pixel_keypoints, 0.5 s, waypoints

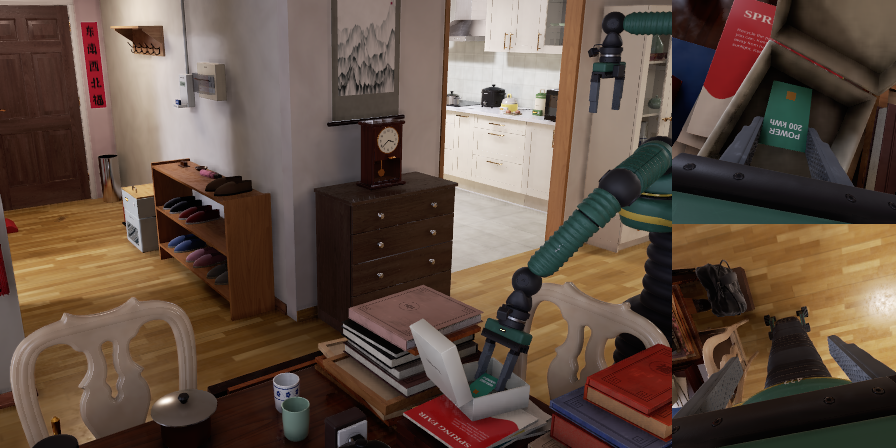R 875 -379 2086, 1 95 30, 83 -17 53, 110. L 379 386 1580, -34 94 2, -61 -24 76, 53. Base. Camera 1781, -1 -96 -30

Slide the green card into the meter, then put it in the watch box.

R770269500753328500777323500 L667678505641738503661754508 B500500500
